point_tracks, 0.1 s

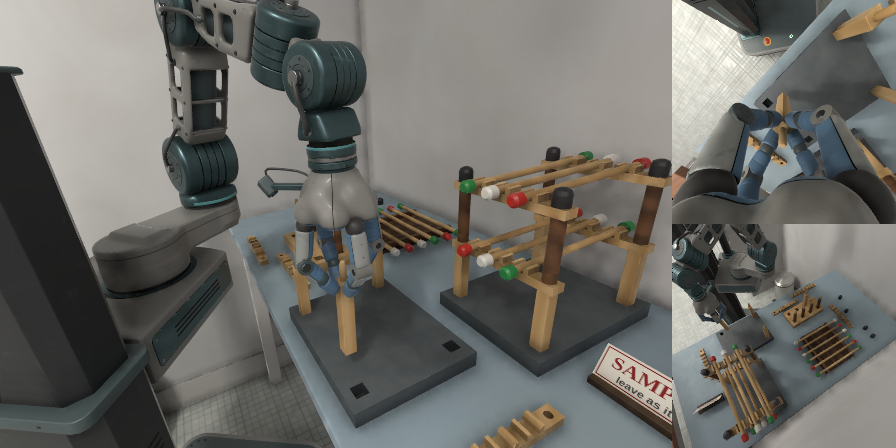R 11 77 471, 9 92 38, 90 -24 38, 13, tips 0 -17 156, 15 0 157, 0 16 156, -17 0 156. Base. Camera 431, -10 -92 -37
0: (335.0, 196.7, 0.426)
1: (331.9, 282.3, 0.465)
2: (353.2, 275.1, 0.477)
3: (0.000, -0.017, 0.156)
4: (0.015, 0.000, 0.157)
5: (0.000, 0.016, 0.156)
6: (-0.017, 0.000, 0.156)
base: (0.000, 0.000, 0.000)

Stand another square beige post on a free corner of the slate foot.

0: (341.8, 210.6, 0.397)
1: (343.0, 299.4, 0.437)
2: (356.5, 294.5, 0.445)
3: (0.000, 0.003, 0.144)
4: (-0.016, 0.000, 0.135)
5: (0.000, -0.014, 0.136)
6: (0.015, 0.000, 0.136)
